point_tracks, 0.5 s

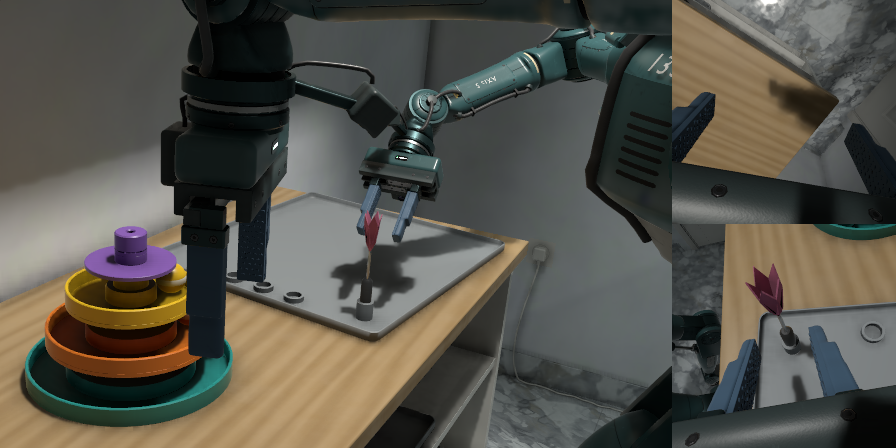R 63 6 1175, -34 82 -45, -92 -19 35, 42. L -70 49 562, -7 94 33, -13 32 -94, 110. Base. Camera 511, 7 -94 -33
0: (405.6, 159.7, 1.229)
1: (400.5, 231.6, 1.164)
2: (359.2, 223.2, 1.186)
10: (236.6, 120.0, 0.523)
11: (203.5, 339.1, 0.501)
12: (252.3, 260.9, 0.623)
base: (0.000, 0.000, 0.000)

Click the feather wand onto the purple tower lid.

0: (402.2, 178.5, 1.242)
1: (399.1, 250.1, 1.175)
2: (357.6, 241.8, 1.194)
10: (236.6, 120.3, 0.523)
11: (203.5, 339.3, 0.501)
12: (252.3, 261.1, 0.623)
